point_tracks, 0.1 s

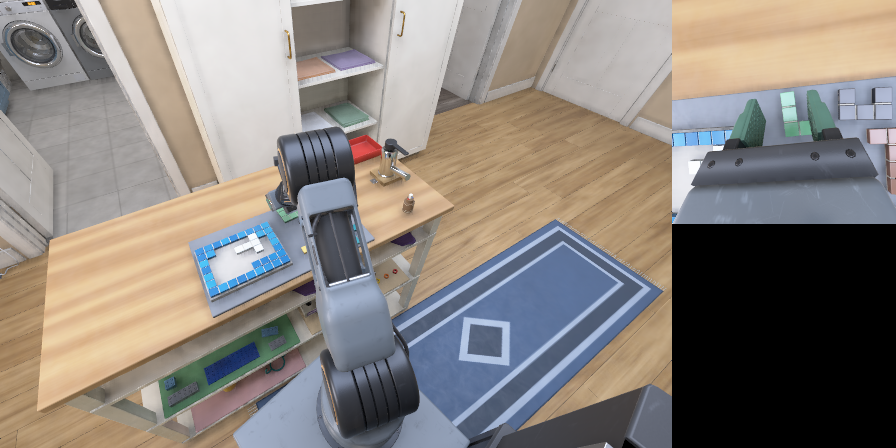R -176 -75 928, -38 6 92, 83 -41 38, 53. Base. Camera 1514, 0 -67 -74
0: (287.9, 192.8, 0.818)
1: (268.0, 203.4, 0.914)
2: (289.1, 194.6, 0.942)
base: (0.000, 0.000, 0.000)

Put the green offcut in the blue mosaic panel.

0: (288.4, 194.3, 0.821)
1: (271.0, 203.4, 0.920)
2: (287.3, 196.5, 0.942)
